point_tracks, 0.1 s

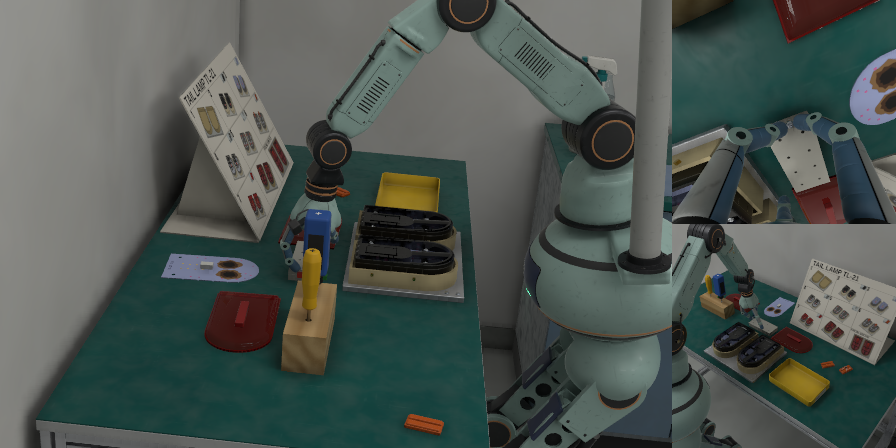R -55 81 1876, -16 90 41, -56 -43 71, 76, tips 0 -4 145, 18 11 147, -98 57 126. Base. Camera 871, 6 -91 -40
0: (316.4, 208.6, 1.826)
1: (320.2, 276.6, 1.842)
2: (293.5, 253.6, 1.910)
3: (0.000, -0.004, 0.145)
4: (0.018, 0.011, 0.147)
5: (-0.098, 0.057, 0.126)
base: (0.000, 0.000, 0.000)

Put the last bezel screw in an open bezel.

0: (316.6, 207.8, 1.827)
1: (320.3, 275.7, 1.843)
2: (293.7, 252.9, 1.910)
3: (0.000, -0.004, 0.144)
4: (0.017, 0.010, 0.147)
5: (-0.097, 0.056, 0.126)
